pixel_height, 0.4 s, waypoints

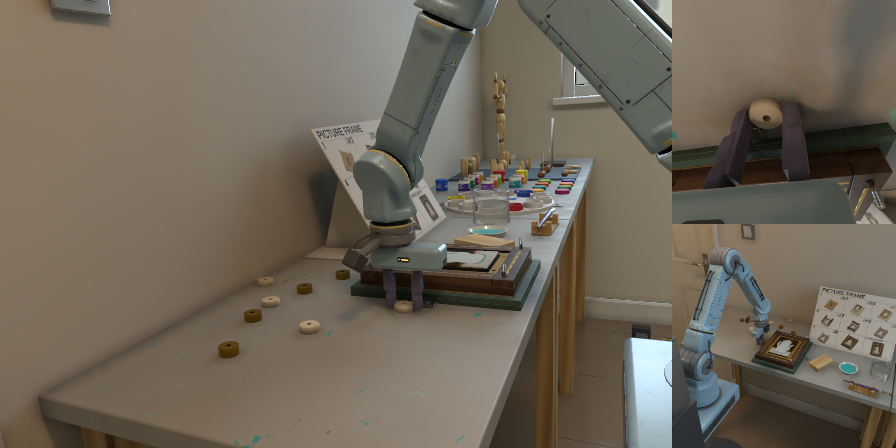R 67 288 802, 0 100 0, -90 0 44, 29. Base. Camera 304, -1 20 98, 100 7 0

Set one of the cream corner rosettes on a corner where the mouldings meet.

R394297018500500500471 B500500500
